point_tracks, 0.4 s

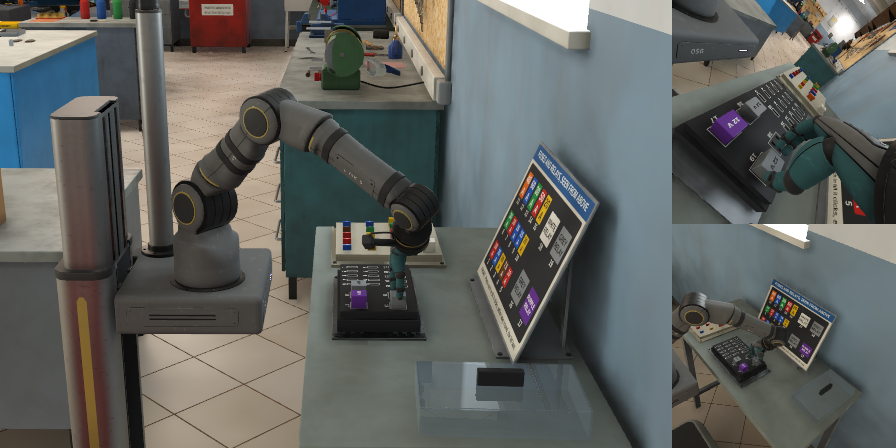R 115 118 1652, -1 95 31, -1 -31 95, 32, tips 12 17 104, 20 62 105, 6 62 105. Base. Camera 681, 1 -95 -31
0: (400.0, 225.4, 1.614)
1: (398.8, 293.1, 1.627)
2: (396.7, 282.4, 1.676)
3: (0.012, 0.017, 0.104)
4: (0.020, 0.062, 0.105)
5: (0.006, 0.062, 0.105)
base: (0.000, 0.000, 0.000)

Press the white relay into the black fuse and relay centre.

0: (408.5, 202.3, 1.688)
1: (407.4, 267.9, 1.697)
2: (404.8, 257.1, 1.753)
3: (0.012, 0.013, 0.104)
4: (0.020, 0.064, 0.105)
5: (0.005, 0.065, 0.105)
